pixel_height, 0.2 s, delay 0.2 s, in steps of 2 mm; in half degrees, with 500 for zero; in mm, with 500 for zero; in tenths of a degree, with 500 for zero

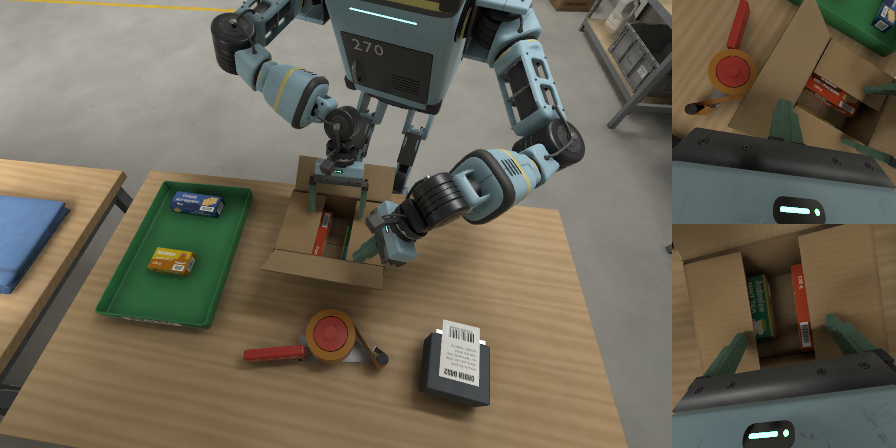R -6 645 452, -8 87 -49, -99 -1 14, 110. L 41 582 291, -59 81 -7, -13 -1 99, 0. Base. Camera 1520, -1 84 54, 100 1 0

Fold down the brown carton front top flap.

R336209437500500500500 L356278471501500495500 B500500500
